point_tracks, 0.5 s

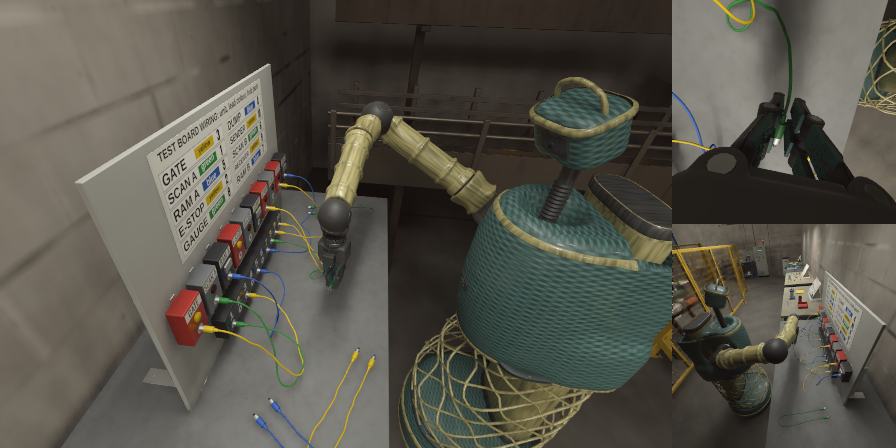R -4 160 976, 0 79 62, 93 23 -29, 12. Base. Camera 831, 2 -81 -58
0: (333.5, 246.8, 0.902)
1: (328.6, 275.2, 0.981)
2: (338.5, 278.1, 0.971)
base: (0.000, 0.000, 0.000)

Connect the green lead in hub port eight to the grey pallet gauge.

0: (310.5, 225.2, 0.889)
1: (311.6, 255.6, 0.969)
2: (314.4, 259.7, 0.954)
